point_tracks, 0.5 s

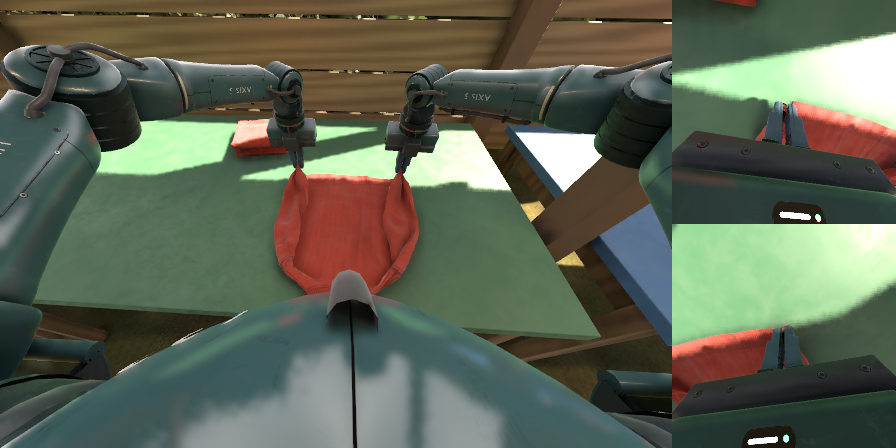R 175 -151 603, 1 52 85, 99 8 -7, 4. L -104 -169 622, 0 53 85, 100 2 -2, 6. Base. Head 3 52. Camera 434, 0 -62 -78
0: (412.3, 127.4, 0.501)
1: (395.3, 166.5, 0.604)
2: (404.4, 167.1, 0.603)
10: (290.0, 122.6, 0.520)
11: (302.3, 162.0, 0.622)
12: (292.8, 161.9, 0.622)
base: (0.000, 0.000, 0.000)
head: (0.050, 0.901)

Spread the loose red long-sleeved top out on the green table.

0: (423.3, 124.4, 0.488)
1: (405.3, 165.2, 0.591)
2: (413.1, 166.4, 0.588)
10: (277.1, 119.3, 0.508)
11: (291.3, 160.1, 0.609)
12: (281.1, 160.8, 0.607)
